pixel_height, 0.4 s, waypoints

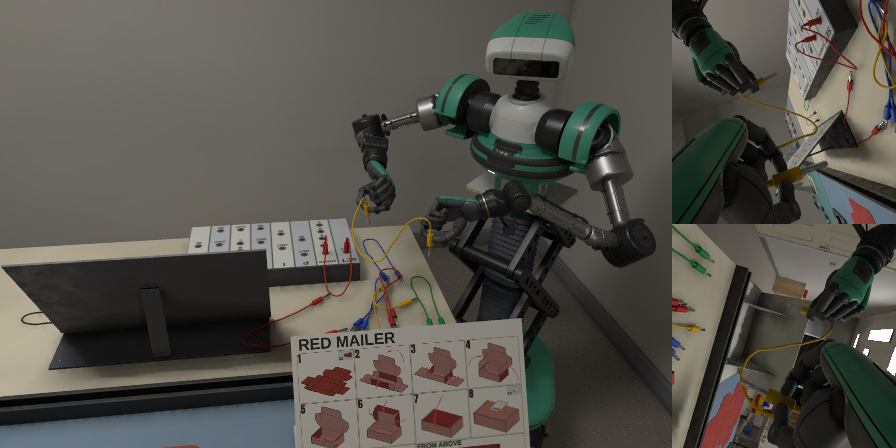R 76 668 1297, -58 45 -68, 75 -2 -66, 1, tips 18 34 106, 18 56 109, 6 45 63, -10 43 56, -22 42 51. L 210 667 1152, -70 44 -57, 63 0 -77, 2, tips 18 -34 107, 19 -57 108, 7 -45 63, -10 -43 56, -22 -42 51. Base. Camera 924, 0 48 88, 100 0 0

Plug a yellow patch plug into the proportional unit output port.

R365209256500500500499t502512494i503488491m500500500r500500500l500500500 L427238257500500500498t500496498i501507496m500500501r500500500l500500500 B499482510
